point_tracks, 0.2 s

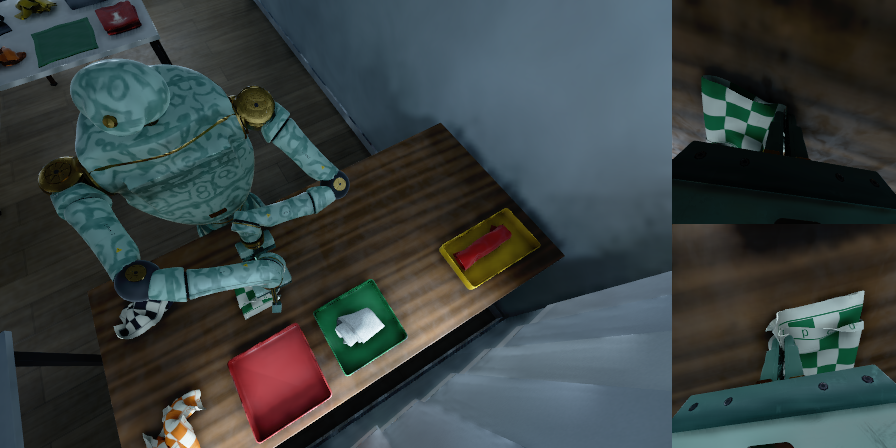R -204 213 978, -14 44 89, -86 39 -32, 5. L -250 128 1024, 2 62 78, 86 -41 31, 4. Base. Camera 1005, 0 -42 -91
0: (270.0, 278.5, 0.872)
1: (275.6, 286.9, 0.982)
2: (268.5, 290.4, 0.974)
10: (253.1, 240.2, 0.930)
11: (264.6, 259.1, 1.028)
12: (257.9, 262.4, 1.020)
base: (0.000, 0.000, 0.000)

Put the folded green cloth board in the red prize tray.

0: (270.1, 278.6, 0.871)
1: (277.9, 285.9, 0.984)
2: (266.2, 291.7, 0.971)
10: (253.4, 240.5, 0.933)
11: (264.2, 259.5, 1.031)
12: (258.7, 262.1, 1.024)
